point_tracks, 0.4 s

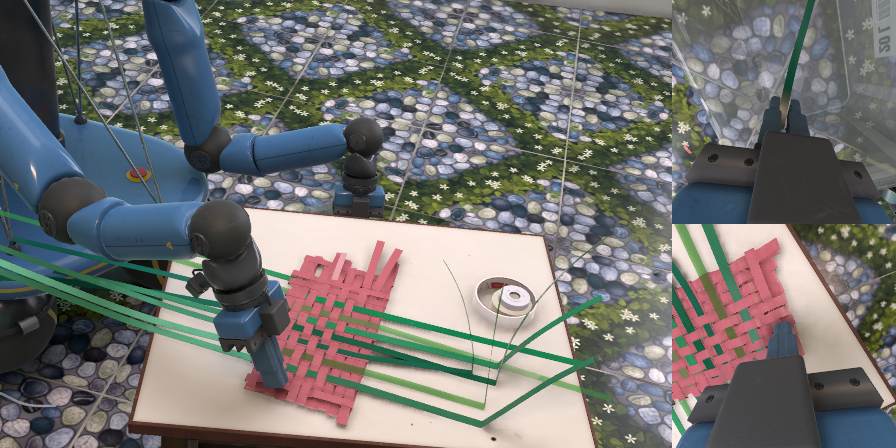R -81 201 1258, 27 87 42, -44 50 -75, 0. L 36 47 1864, -7 93 35, -100 -4 -8, 12. Camera 1373, 10 -79 -60
0: (245.3, 299.5, 1.208)
1: (277.1, 371.0, 1.266)
2: (269.7, 380.4, 1.251)
10: (358.3, 188.7, 1.822)
11: (345.5, 246.7, 1.862)
12: (361.9, 247.4, 1.865)

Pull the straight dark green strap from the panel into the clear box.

0: (245.8, 305.4, 1.214)
1: (276.9, 375.8, 1.273)
2: (269.5, 385.3, 1.258)
10: (353.5, 214.7, 1.808)
11: (339.0, 270.0, 1.857)
12: (353.5, 271.2, 1.859)
